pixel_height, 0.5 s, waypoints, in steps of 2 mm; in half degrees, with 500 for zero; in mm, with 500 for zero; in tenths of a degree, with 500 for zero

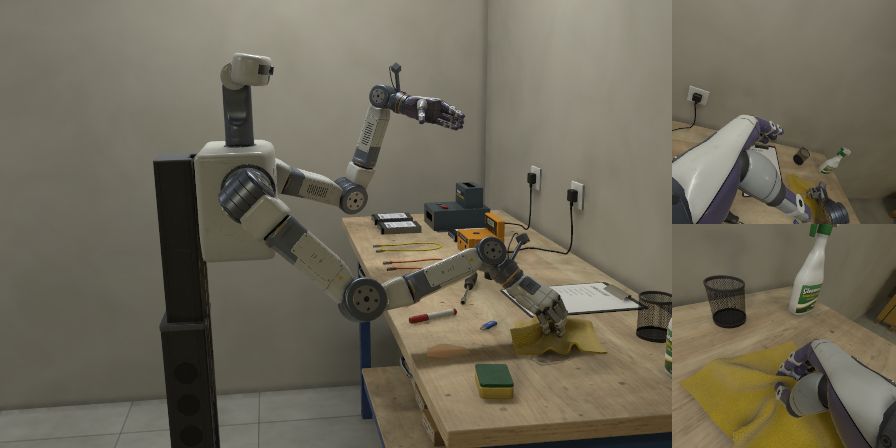R 488 605 1544, 39 89 23, 59 -5 -80, 0, tips 17 45 120, 22 61 125, 4 60 124, -12 80 121, -27 59 109. L 289 162 1975, 24 39 -89, -97 3 -24, 96, tips 15 12 123, 21 -106 124, 4 -106 125, -13 -107 122, -28 -104 102. Base. Camera 1543, -1 22 97, 100 3 0

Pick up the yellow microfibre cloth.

R546280522500500500500t501518491i498483494m501494498r500492500l500499500 L440118691 B500500500
